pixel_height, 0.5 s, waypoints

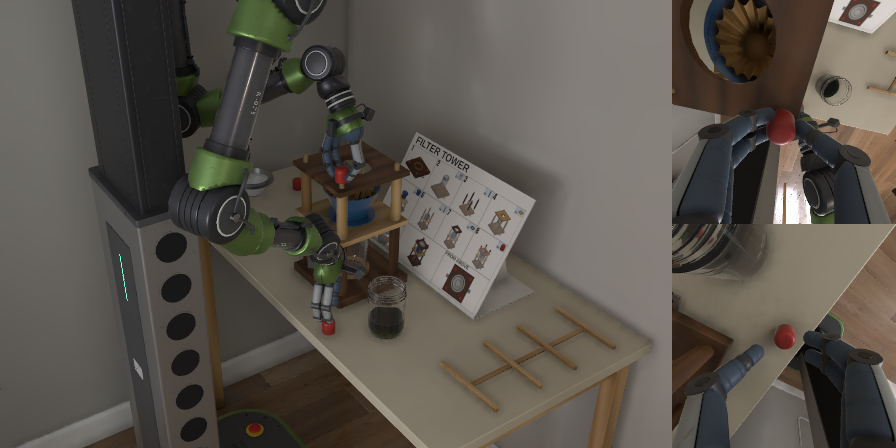R -17 1106 1474, 1 100 0, -33 0 -95, 44, tips 0 -31 146, 12 29 147, -12 30 147. L 13 833 1587, -3 100 2, 66 3 -75, 20, tips 0 18 145, 12 -18 146, -12 -20 146. Base. Camera 1170, 0 52 86, 100 0 0

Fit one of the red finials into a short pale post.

R329307064500500500499t500500500i500500500m500500500 L342177325500500500485t500486495i500513495m500515495 B500500500
